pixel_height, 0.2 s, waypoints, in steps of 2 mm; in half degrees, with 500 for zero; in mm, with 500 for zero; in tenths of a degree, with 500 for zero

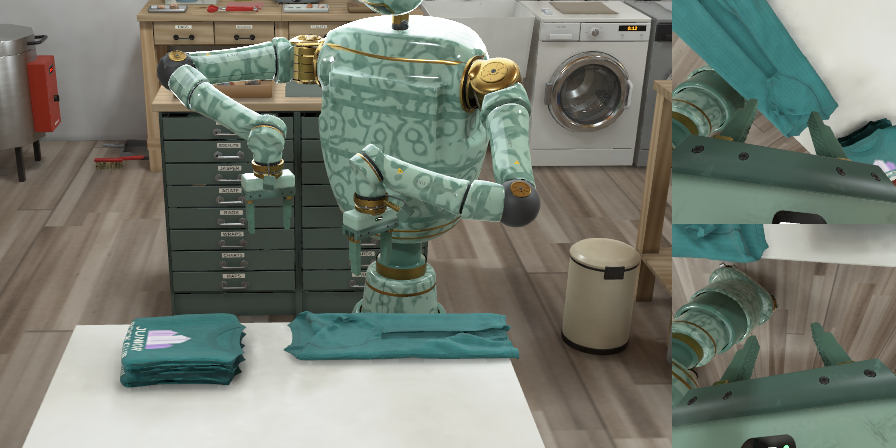R -145 829 1985, 0 100 1, -95 0 -32, 70. L 76 833 1794, 1 100 1, -78 1 -62, 67. Base. Camera 1803, 0 38 92, 100 -1 0

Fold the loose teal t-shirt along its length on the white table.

R273232481499506500500 L360269479500511500500 B500500500
